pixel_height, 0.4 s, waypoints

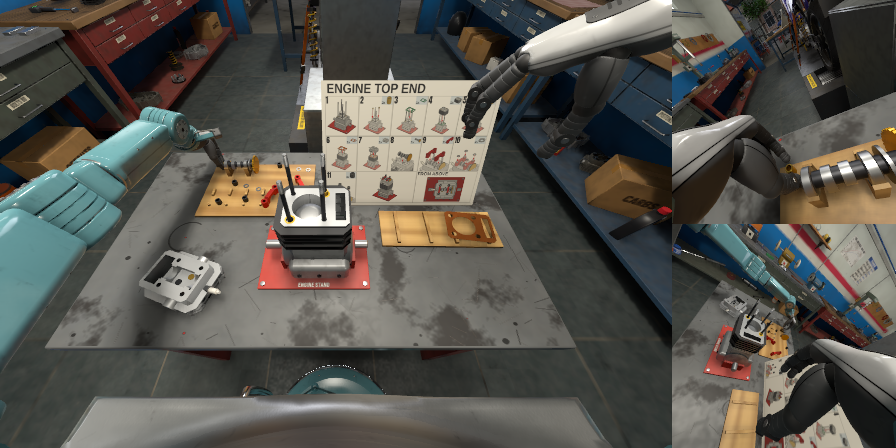R 216 166 250, 0 100 0, -87 -1 50, 72, tips 15 3 125, 21 90 126, 4 90 126. L -362 467 567, 15 99 5, 34 0 -94, 11, tips 16 -28 125, 15 -65 126, 7 -43 74. Base. Head 0 55. Camera 494, 0 82 57, 100 0 0

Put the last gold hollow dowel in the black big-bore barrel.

R508135328500500500499t500500500i500500500m500500500 L220161027500501500490t500494500i501508500m500500500 B500500500 E499500
